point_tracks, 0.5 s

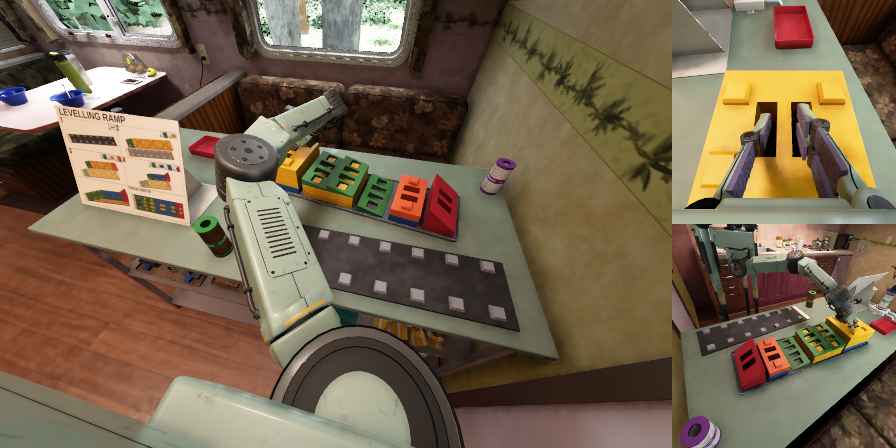R -177 -261 785, -67 24 70, 38 -71 60, 32. Base. Head 14 50. Camera 543, 0 -64 -77
0: (304.2, 130.4, 0.700)
1: (280.7, 152.4, 0.769)
2: (288.3, 144.8, 0.800)
base: (0.000, 0.000, 0.000)
head: (0.243, 0.873)

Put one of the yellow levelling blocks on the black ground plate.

0: (304.2, 130.4, 0.700)
1: (283.2, 150.0, 0.779)
2: (286.1, 147.1, 0.791)
